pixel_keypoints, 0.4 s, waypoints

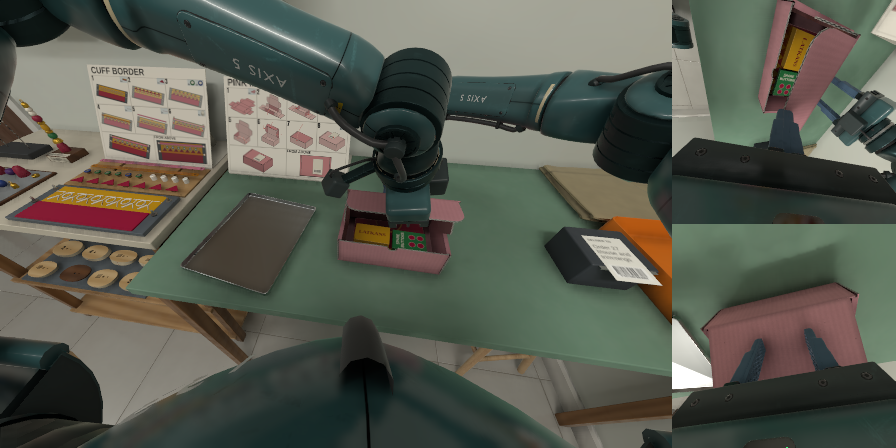R 152 -72 545, -4 81 58, 99 13 -11, 56. L 116 -23 371, 29 33 90, 7 -94 33, 0. Base. Head 5 46. Camera 461, 0 -70 -72

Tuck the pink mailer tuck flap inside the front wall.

R574378501547452501579457501 L566454631567490596567510594 B500500500
